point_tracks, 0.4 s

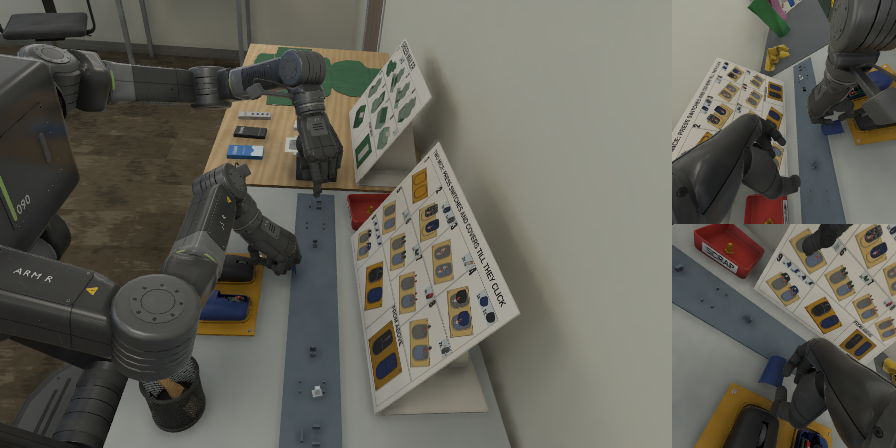R -126 91 900, -16 75 64, 99 15 6, 7, tips 18 29 107, 18 59 108, 6 44 67, -10 41 61, -21 40 54. L -51 -84 901, -7 75 65, -39 -62 68, 32, tips 15 -14 124, 15 -79 125, 6 -43 74, -9 -40 66, -21 -39 59. Base. Camera 1493, 7 -76 -65
0: (277.7, 223.5, 0.823)
1: (266.8, 266.5, 0.899)
2: (280.1, 268.4, 0.901)
3: (0.018, 0.029, 0.107)
4: (0.018, 0.059, 0.108)
5: (0.006, 0.044, 0.067)
6: (-0.010, 0.041, 0.061)
7: (-0.021, 0.040, 0.054)
10: (312.4, 129.6, 0.823)
11: (305.7, 174.9, 0.919)
12: (314.7, 189.1, 0.883)
13: (0.015, -0.014, 0.124)
14: (0.015, -0.079, 0.125)
15: (0.006, -0.043, 0.074)
16: (-0.009, -0.040, 0.066)
17: (-0.021, -0.039, 0.059)
base: (0.000, 0.000, 0.000)

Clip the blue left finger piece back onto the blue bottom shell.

0: (273.0, 242.9, 0.774)
1: (262.2, 285.8, 0.852)
2: (275.1, 287.6, 0.853)
3: (0.018, 0.030, 0.106)
4: (0.019, 0.056, 0.106)
5: (0.006, 0.044, 0.068)
10: (304.4, 144.1, 0.832)
11: (298.7, 187.5, 0.928)
12: (307.1, 201.9, 0.893)
14: (0.015, -0.079, 0.126)
15: (0.006, -0.044, 0.074)
16: (-0.010, -0.040, 0.066)
